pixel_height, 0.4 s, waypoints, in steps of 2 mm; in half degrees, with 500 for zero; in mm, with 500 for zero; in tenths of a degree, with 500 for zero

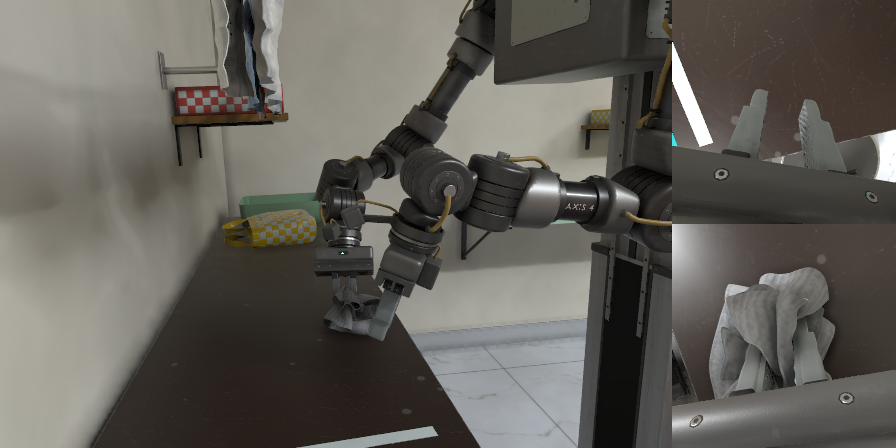R 3 337 817, -2 86 -50, -100 0 5, 14. L 52 266 600, -32 94 11, 30 0 95, 28. Base. Camera 1162, -1 20 98, 100 4 0

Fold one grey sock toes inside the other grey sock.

R344312412501500500545 L381323448 B500500500
